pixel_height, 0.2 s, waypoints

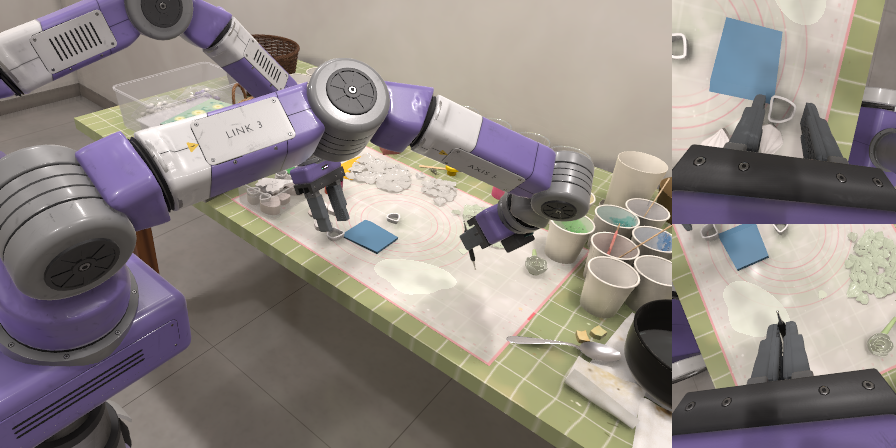R 255 511 703, -24 80 56, 85 -11 52, 7. L 27 590 852, 36 88 -30, -64 -1 -77, 42. Camera 629, 3 57 82, 100 -5 0

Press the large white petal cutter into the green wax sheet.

R472237119500500500493 L336228022500500500500
